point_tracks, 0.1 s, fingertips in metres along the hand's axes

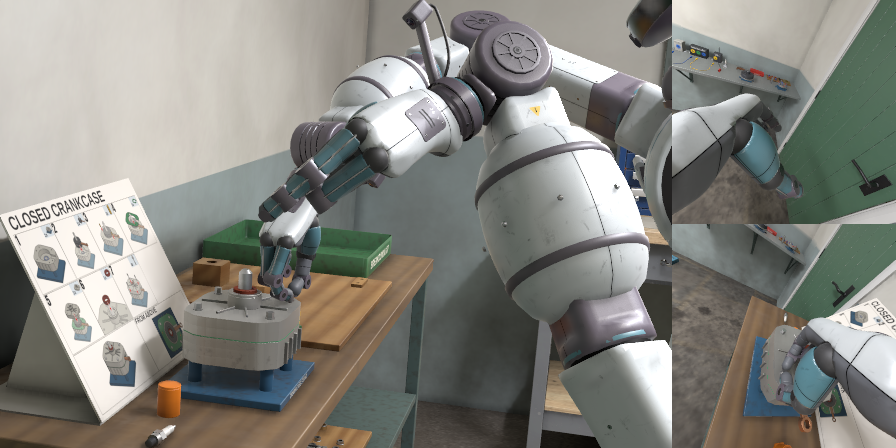R -73 113 1621, -6 98 18, -52 12 -85, 0, tips 23 44 133, 27 70 136, 9 54 84. L -44 -28 1008, -82 52 23, 14 -20 97, 68, tips 21 2 153, 21 -118 155, 9 -54 93. Base. Camera 1380, 7 -98 -17
0: (290.7, 219.6, 1.599)
1: (290.2, 296.3, 1.629)
2: (282.9, 298.7, 1.612)
3 thumb: (0.023, 0.044, 0.133)
4 index: (0.027, 0.070, 0.136)
5 middle: (0.009, 0.054, 0.084)
10: (394.9, 123.7, 0.980)
11: (297.1, 185.4, 1.050)
12: (279.6, 201.4, 0.965)
13 thumb: (0.021, 0.002, 0.153)
14 index: (0.021, -0.118, 0.155)
15 middle: (0.009, -0.054, 0.093)
base: (0.000, 0.000, 0.000)

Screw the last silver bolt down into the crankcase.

0: (290.5, 220.3, 1.599)
1: (290.1, 296.9, 1.629)
2: (282.7, 299.3, 1.612)
3 thumb: (0.024, 0.042, 0.133)
4 index: (0.027, 0.072, 0.136)
10: (394.8, 123.5, 0.980)
11: (297.0, 185.2, 1.050)
12: (279.6, 201.1, 0.965)
14 index: (0.021, -0.118, 0.154)
